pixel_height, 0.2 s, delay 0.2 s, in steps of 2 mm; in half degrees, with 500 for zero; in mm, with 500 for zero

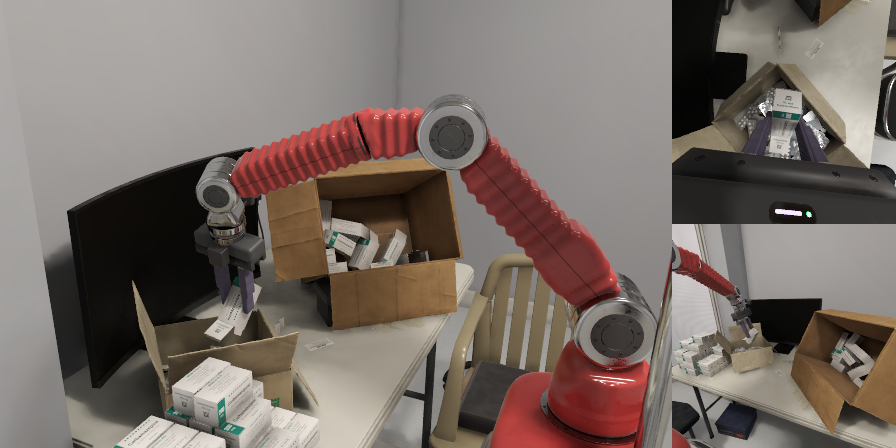R -194 548 1118, 1 96 28, 88 12 -46, 41. Camera 1490, 0 32 95, 100 0 0

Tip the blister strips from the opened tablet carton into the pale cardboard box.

R232300473514503493497
